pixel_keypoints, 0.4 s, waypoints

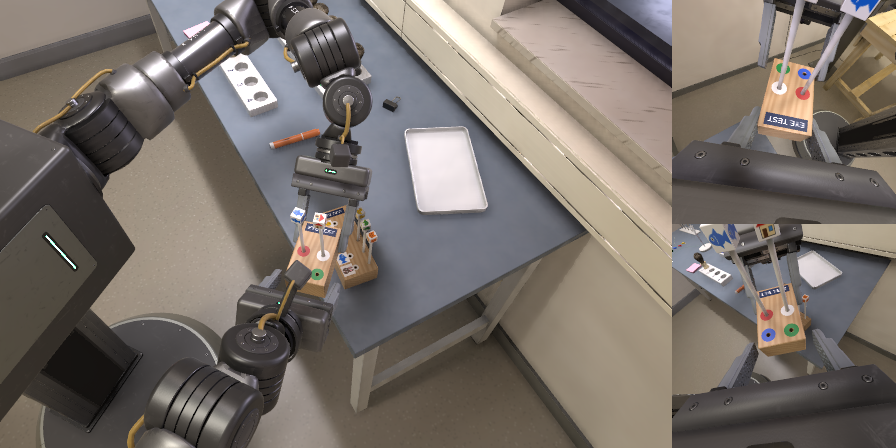R -44 88 722, 22 -31 93, 97 21 -15, 77. L -23 24 777, -19 97 15, -97 -21 15, 60. Camera 892, 0 -55 -84

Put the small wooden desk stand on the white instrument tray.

R447666542461585522495601530 L496359549468468542511475551
